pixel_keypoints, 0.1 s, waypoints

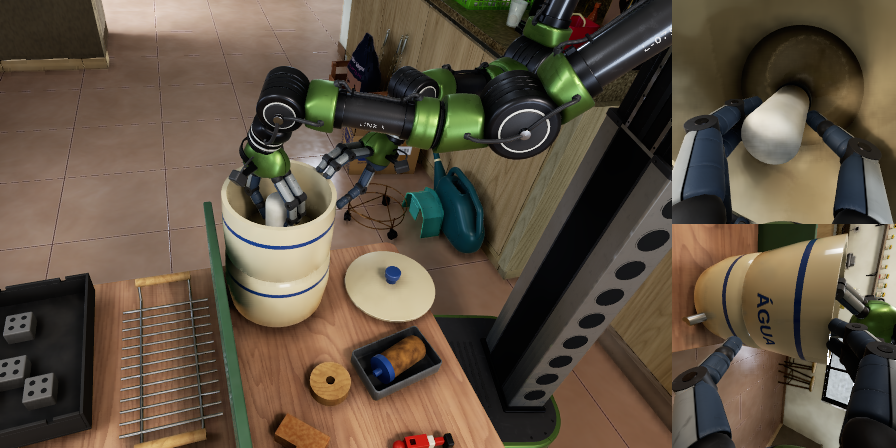R -1 -74 921, -75 65 -15, -27 -50 -83, 95, tips 0 -57 146, 12 56 146, -12 55 146. L -106 -16 865, 13 84 53, -81 -23 55, 47, tips 0 33 146, 12 -31 147, -12 -31 147. Base. Camera 806, 10 -74 -67

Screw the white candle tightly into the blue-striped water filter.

R543392508507470507491430521t500500500i500472500m500474500 L442392516442475512443497492t500498499i500501499m500501499 B500500500
